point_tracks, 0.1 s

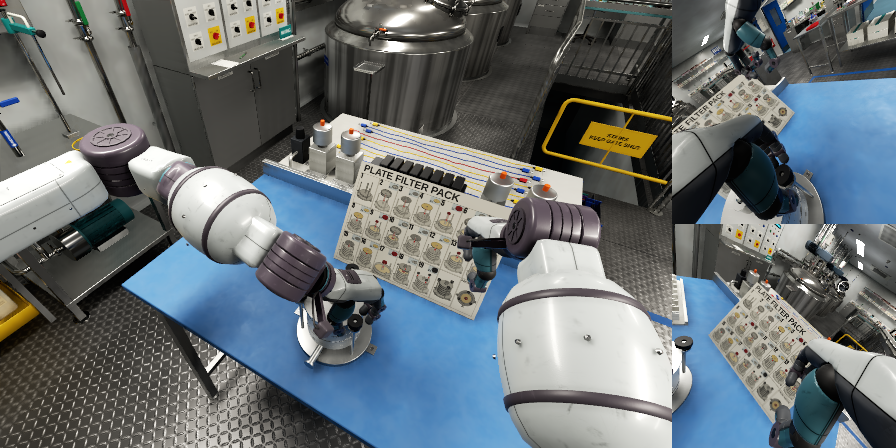R 270 93 675, -1 73 68, 14 -67 73, 20, tips 24 30 133, 25 86 135, 9 54 92. L 39 200 690, -2 73 68, -86 33 -38, 45, tips 21 -25 153, 30 -90 155, 6 -91 155. Base. Camera 773, 2 -73 -68
0: (489.0, 225.6, 0.594)
1: (471.1, 277.1, 0.660)
2: (468.1, 261.7, 0.690)
3: (0.024, 0.030, 0.133)
4: (0.025, 0.086, 0.135)
5: (0.009, 0.054, 0.092)
10: (357.8, 285.0, 0.608)
11: (340.2, 327.5, 0.677)
12: (367.0, 313.4, 0.702)
13: (0.021, -0.025, 0.153)
14: (0.030, -0.090, 0.155)
15: (0.006, -0.091, 0.155)
base: (0.000, 0.000, 0.000)

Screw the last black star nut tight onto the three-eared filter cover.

0: (489.0, 225.6, 0.594)
1: (471.1, 277.2, 0.660)
2: (468.1, 261.6, 0.690)
4: (0.025, 0.086, 0.136)
10: (356.6, 283.1, 0.611)
11: (342.3, 323.9, 0.683)
12: (362.9, 313.2, 0.703)
13: (0.021, -0.034, 0.153)
14: (0.030, -0.081, 0.155)
15: (0.006, -0.082, 0.155)
